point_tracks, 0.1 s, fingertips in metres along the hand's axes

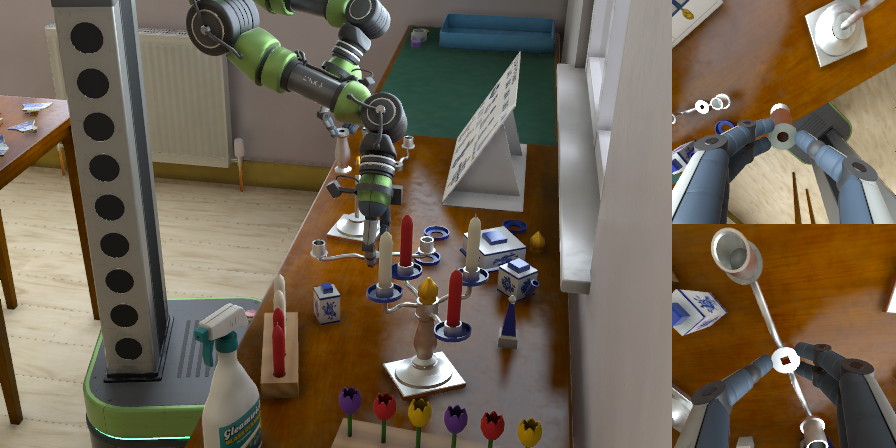R 66 51 1567, 0 88 47, 23 -46 86, 22, tips 0 -20 145, 12 20 147, -12 19 146. L 12 -202 1874, 1 88 47, -76 31 -57, 23, tips 0 20 145, 12 -19 146, -12 -21 146. Base. Camera 1578, 0 -88 -47
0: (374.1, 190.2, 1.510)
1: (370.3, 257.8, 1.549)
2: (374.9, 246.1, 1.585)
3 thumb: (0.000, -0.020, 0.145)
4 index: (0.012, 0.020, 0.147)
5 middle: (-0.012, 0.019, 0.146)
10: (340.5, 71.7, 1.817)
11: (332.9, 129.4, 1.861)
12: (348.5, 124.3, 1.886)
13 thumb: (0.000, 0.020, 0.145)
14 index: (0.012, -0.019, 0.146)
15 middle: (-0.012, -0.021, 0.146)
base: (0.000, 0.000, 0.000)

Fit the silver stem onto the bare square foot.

0: (375.1, 184.2, 1.485)
1: (372.6, 251.1, 1.529)
2: (375.1, 243.5, 1.553)
3 thumb: (0.000, -0.008, 0.141)
4 index: (0.012, 0.009, 0.144)
5 middle: (-0.012, 0.009, 0.143)
10: (333.9, 62.4, 1.757)
11: (330.1, 121.5, 1.804)
12: (339.1, 117.8, 1.822)
13 thumb: (0.000, 0.010, 0.141)
14 index: (0.012, -0.012, 0.144)
15 middle: (-0.012, -0.012, 0.143)
